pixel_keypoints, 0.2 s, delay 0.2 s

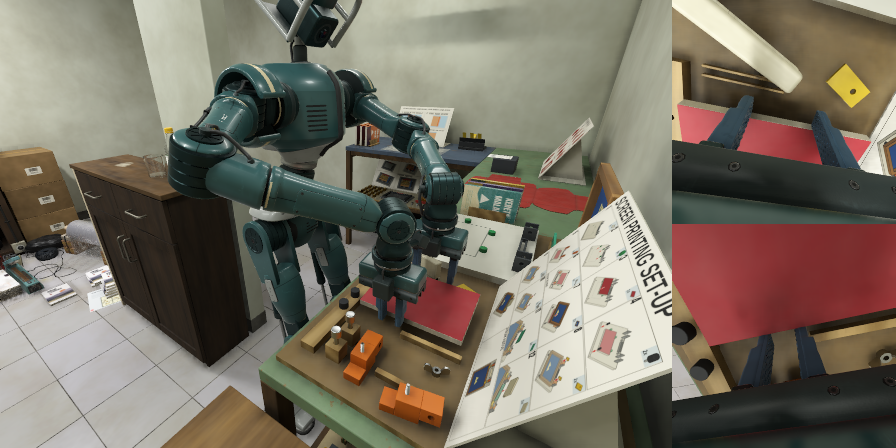R 106 177 596, 7 87 48, 83 22 -52, 24. L 218 114 694, 6 87 48, 82 23 -52, 64. Base. Camera 450, -1 -91 -42

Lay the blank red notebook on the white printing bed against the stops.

R555529504545601504563612505 L605485482617567477583550481 B500500500
